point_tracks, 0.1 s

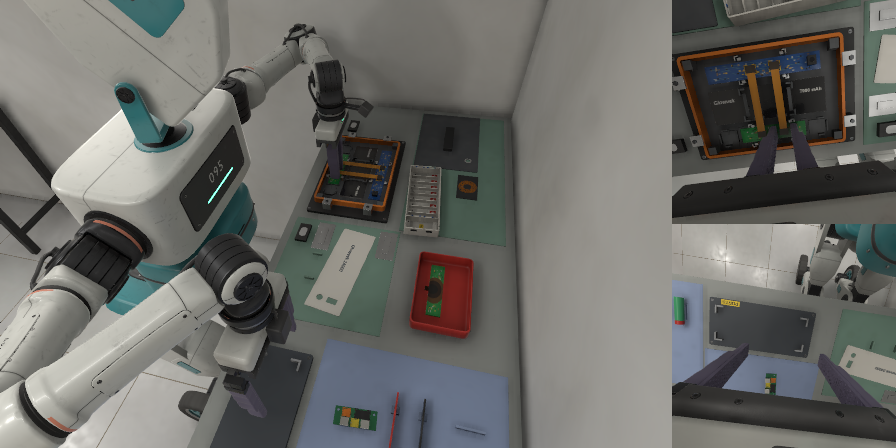R -97 220 633, 6 66 75, 25 -73 63, 128. L 2 -141 1049, 7 66 74, -24 73 -63, 25. Base. Camera 1519, -6 -66 -75
0: (257.0, 327.4, 0.544)
1: (255.1, 412.0, 0.586)
2: (288.1, 321.5, 0.680)
10: (332.3, 130.0, 0.960)
11: (333.6, 174.2, 1.035)
12: (337.8, 163.1, 1.064)
base: (0.000, 0.000, 0.000)

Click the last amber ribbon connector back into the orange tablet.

10: (332.3, 129.4, 0.959)
11: (333.3, 174.4, 1.032)
12: (338.0, 162.0, 1.064)
